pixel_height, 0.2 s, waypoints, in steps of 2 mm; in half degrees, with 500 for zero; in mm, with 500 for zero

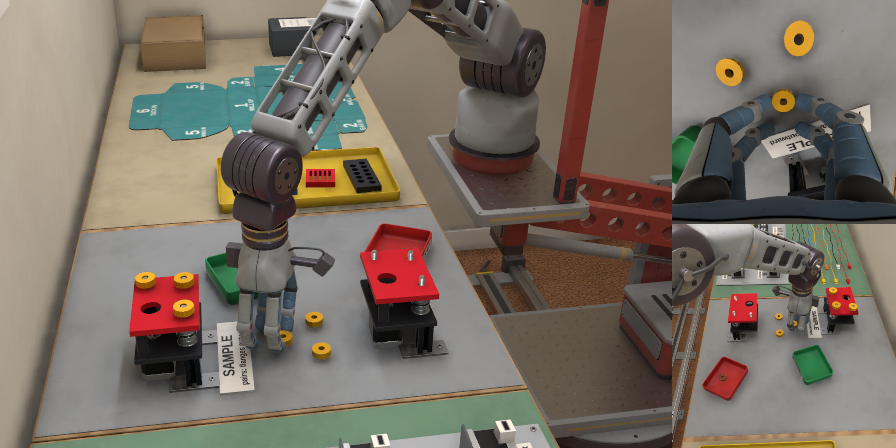R -92 684 899, 0 100 1, -21 0 -98, 24, tips 19 -20 147, 18 20 147, -18 21 146, -18 -20 146. Camera 1502, 0 50 87, 100 0 0

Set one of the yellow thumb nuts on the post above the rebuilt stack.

R269332408501500499493t500502500i500498500m500492501r500504500
